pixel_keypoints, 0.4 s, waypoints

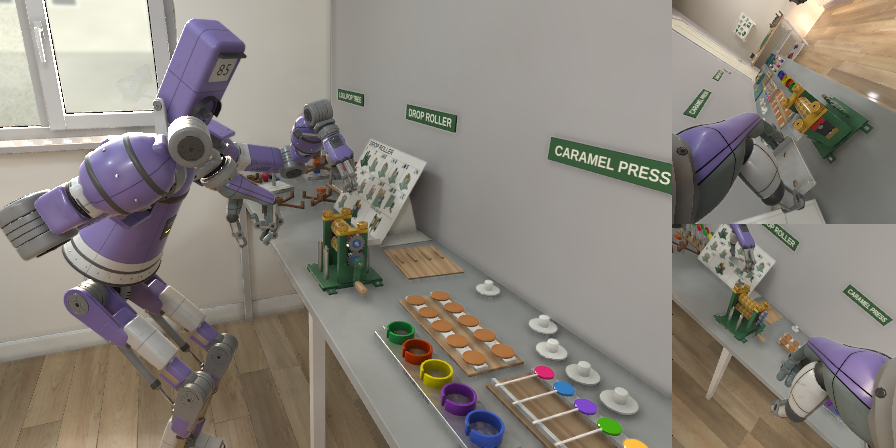R -154 27 895, -1 94 35, 86 -17 48, 28, tips 15 25 124, 24 69 125, 6 68 125, -10 40 66. L 26 -121 1388, 28 85 44, -36 -33 87, 75, tips 16 -4 125, 23 -94 126, 6 -94 125, -10 -43 56. Base. Camera 592, 1 -94 -35

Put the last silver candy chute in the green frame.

R414428500405523498431516501t500499501i500500500m500500500r500501500 L472392392481449394491461397t500477499i499511501m500512499r500500500 B500500500
